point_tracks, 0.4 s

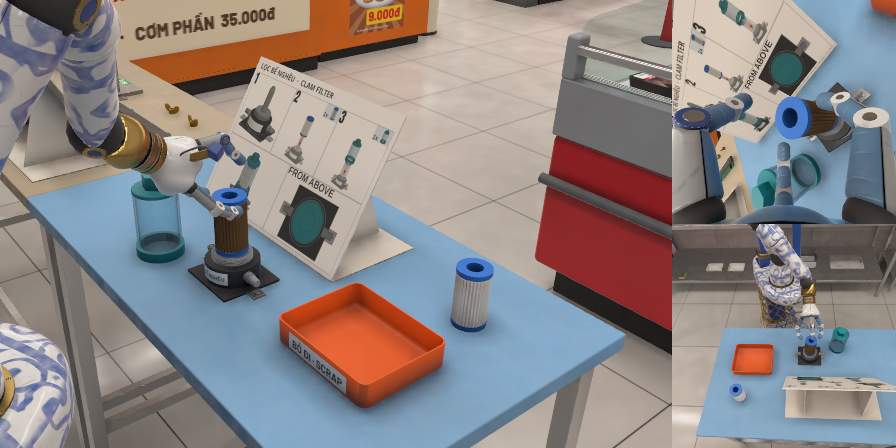R -176 -59 1206, 57 26 78, -44 90 2, 81, tips 0 -48 146, 42 24 146, -42 24 146. Base. Camera 1498, 2 -88 -48
0: (167.7, 161.3, 1.113)
1: (237.7, 157.4, 1.205)
2: (210.0, 214.7, 1.207)
3: (0.000, -0.048, 0.146)
4: (0.042, 0.024, 0.146)
5: (-0.042, 0.024, 0.146)
base: (0.000, 0.000, 0.000)

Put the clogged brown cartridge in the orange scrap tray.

0: (178.3, 174.4, 1.134)
1: (245.2, 171.6, 1.227)
2: (220.2, 223.5, 1.228)
3: (0.000, -0.047, 0.146)
4: (0.040, 0.023, 0.147)
5: (-0.040, 0.023, 0.147)
